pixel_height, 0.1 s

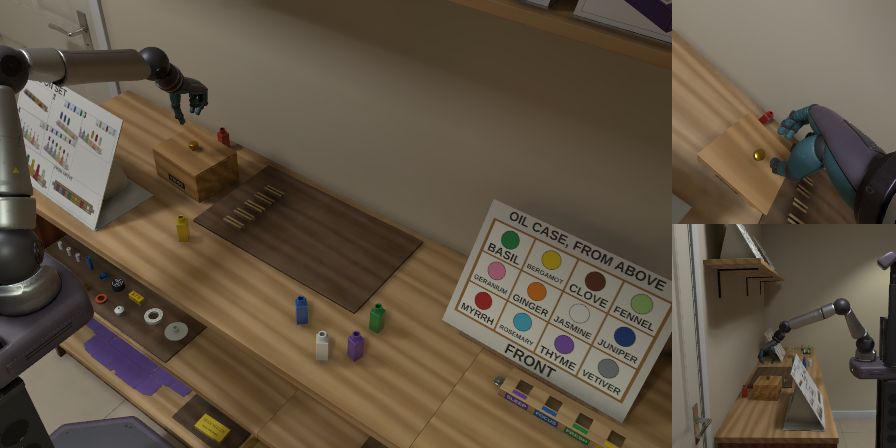R -369 999 1528, -1 100 1, 47 0 88, 39, tips 15 20 124, 24 73 125, 6 74 125, -10 40 63, -21 39 59. Base. Camera 1207, 1 67 74, 100 -2 0

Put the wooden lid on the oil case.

R187109220500500500499t500500500i500501500m499501500r500500501l500500500 B500500500
